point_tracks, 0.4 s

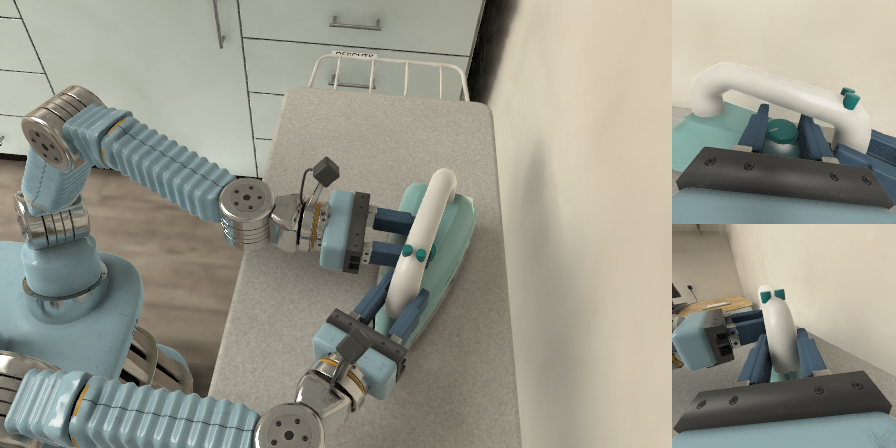R 81 84 718, 57 -63 52, 82 42 -39, 35. L 108 24 757, 99 16 -2, -14 77 -62, 40. Camera 1574, 2 -63 -78
0: (346.6, 368.9, 0.655)
1: (383.0, 282.5, 0.728)
2: (422.8, 303.8, 0.707)
10: (326.9, 226.6, 0.760)
11: (419.0, 261.1, 0.739)
12: (421.4, 223.6, 0.776)

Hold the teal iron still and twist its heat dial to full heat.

0: (346.9, 370.3, 0.656)
1: (385.0, 285.0, 0.729)
2: (421.4, 304.8, 0.709)
10: (341.5, 198.0, 0.787)
11: (411.8, 257.3, 0.743)
12: (431.7, 226.7, 0.773)
